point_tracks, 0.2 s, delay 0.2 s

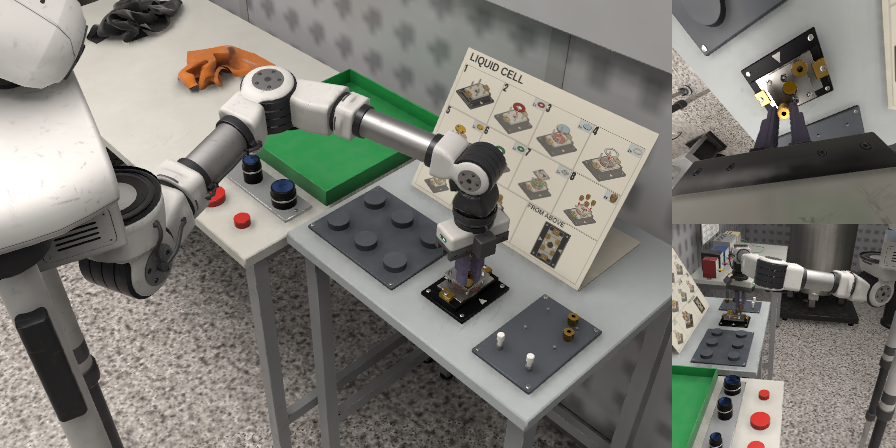R 224 86 1334, 4 76 65, 90 -31 31, 16. Base. Camera 1006, -4 -76 -64
0: (472.8, 219.8, 1.256)
1: (458.5, 277.3, 1.328)
2: (476.4, 270.3, 1.340)
base: (0.000, 0.000, 0.000)

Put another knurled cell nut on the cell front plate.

0: (473.2, 219.5, 1.256)
1: (462.4, 272.0, 1.338)
2: (473.7, 275.3, 1.330)
